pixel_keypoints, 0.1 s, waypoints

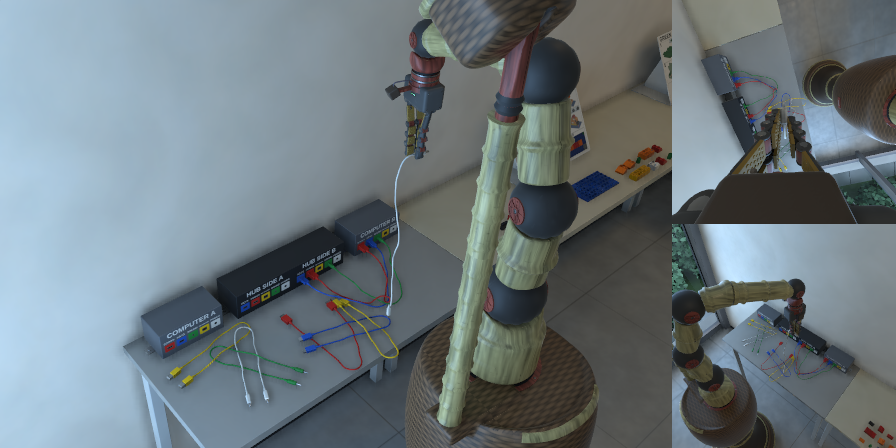R 191 -177 1680, -3 79 61, 45 56 -70, 10. Base. Camera 1423, 3 -79 -61

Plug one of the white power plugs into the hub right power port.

R584313496577378495583384498 B500500500
